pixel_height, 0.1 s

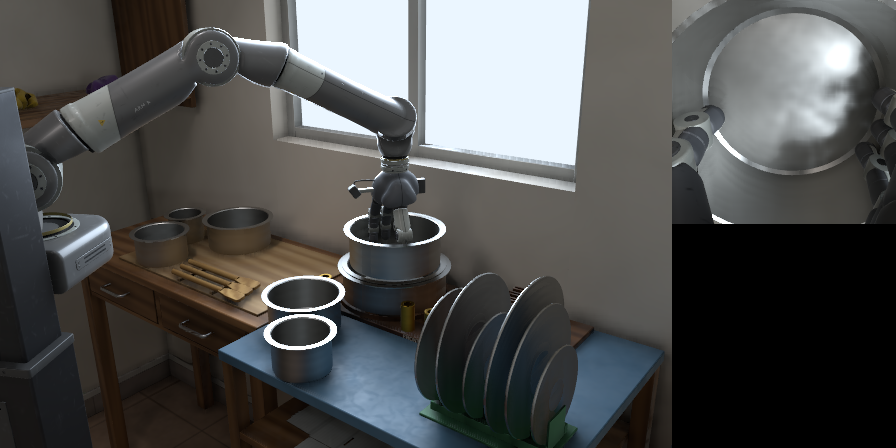R 111 557 1390, 0 100 -2, -17 2 99, 143, tips 0 -71 179, 30 88 175, 0 95 172, -30 89 175. Base. Camera 721, -1 34 94, 100 4 0

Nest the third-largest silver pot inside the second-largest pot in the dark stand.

R394239164500493499509t500472490i500515493m500515492r500515493 B500500500
